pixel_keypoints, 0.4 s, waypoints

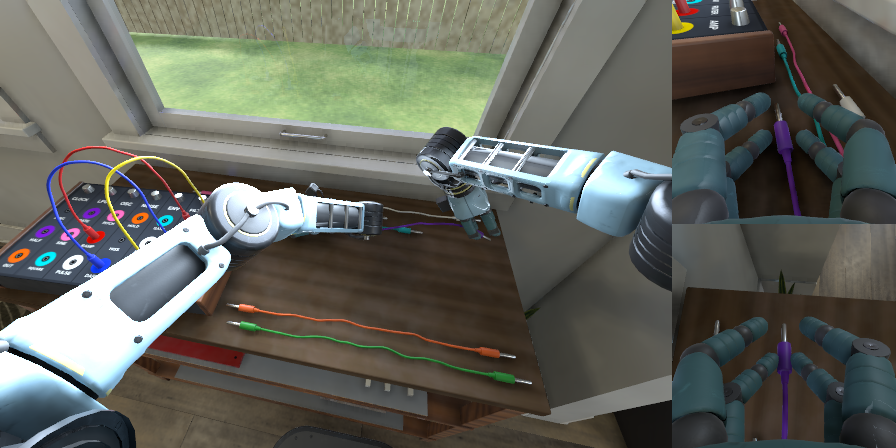R 318 6 595, 61 57 55, -11 74 -66, 25, tips 19 -21 131, 19 20 131, -19 13 133, -19 -12 133. L -123 -23 699, -86 -5 51, 40 -68 61, 21, tips 19 19 131, 19 -19 131, -19 -19 131, -19 19 131. Base. Camera 535, 0 -67 -75

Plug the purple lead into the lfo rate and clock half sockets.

R625450501643489504648516496t500500500i500500500m500485494r500514494 L490489502454479499448492506t500495500i500505500m500505500r500495500 B500500500
